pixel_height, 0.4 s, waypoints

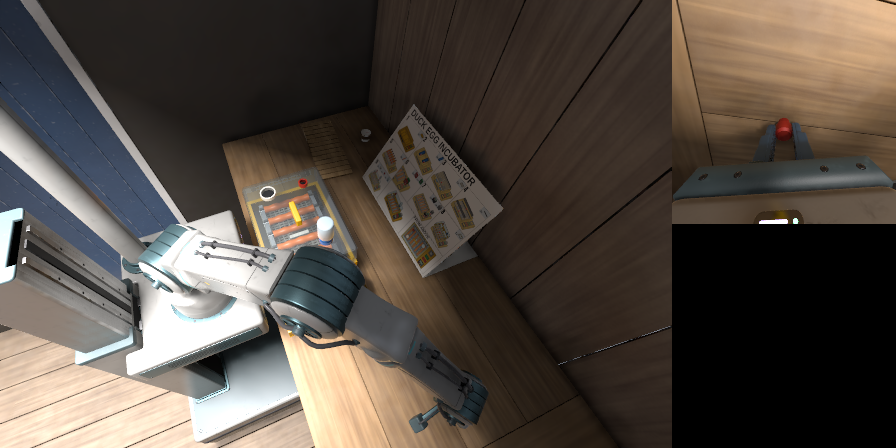R 250 852 87, 14 98 11, -60 0 80, 23. Base. Camera 881, 0 83 55, 100 0 0

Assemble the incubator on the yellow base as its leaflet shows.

R443388060500500500491 B500500500
